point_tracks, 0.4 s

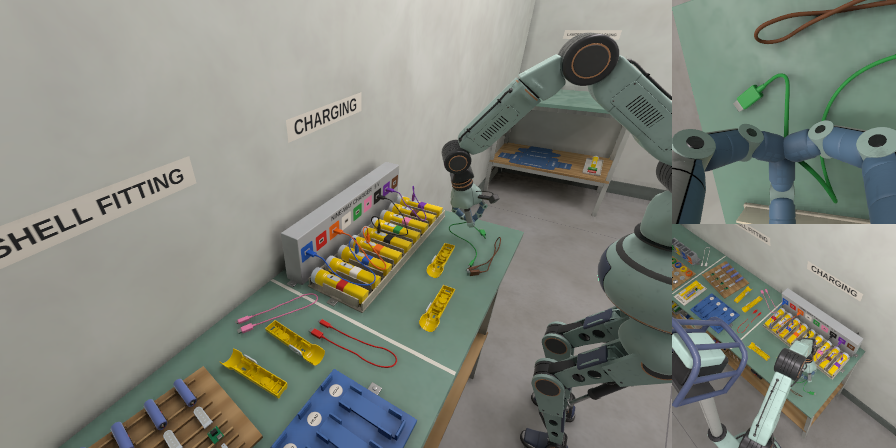R 435 -7 1125, 40 72 57, -89 46 3, 0, tips 0 -5 133, 7 3 131, -7 3 131. Base. Camera 679, -4 -85 -53
0: (463.8, 191.9, 1.058)
1: (473.6, 219.4, 1.125)
2: (468.0, 222.3, 1.126)
3: (0.000, -0.005, 0.133)
4: (0.007, 0.003, 0.131)
5: (-0.007, 0.003, 0.131)
base: (0.000, 0.000, 0.000)

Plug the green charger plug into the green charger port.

0: (457.5, 195.1, 1.086)
1: (462.8, 218.7, 1.170)
2: (459.0, 222.5, 1.165)
3: (0.000, 0.003, 0.125)
4: (-0.006, -0.003, 0.121)
5: (0.006, -0.004, 0.121)
